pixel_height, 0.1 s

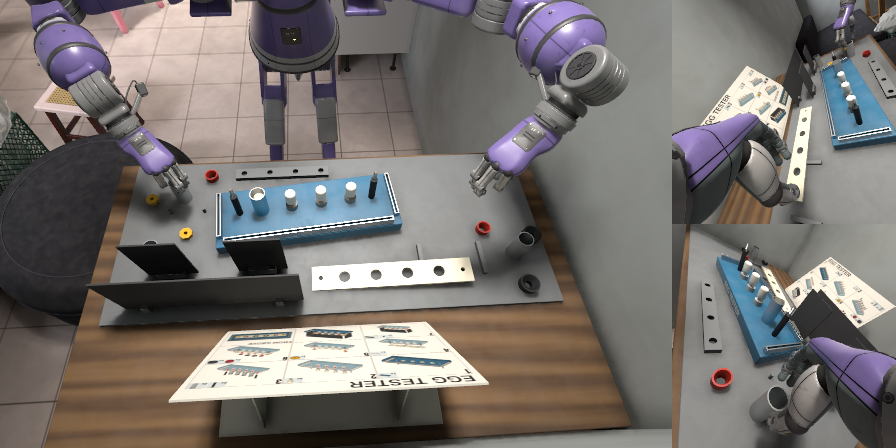R -371 703 517, 0 100 0, 75 0 -66, 44, tips 15 17 124, 23 76 125, 6 77 125, -10 40 66. L 294 563 415, 0 100 0, 82 0 57, 34, tips 15 -22 125, 23 -72 126, 6 -71 125, -10 -40 66. Base. Camera 797, 1 87 49, 100 -1 0

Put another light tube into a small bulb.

R174182080500500500499t500501500i500499500m500499500r500500500 L488179234500500500499t500500500i500500500m500501500r500499499 B500500500
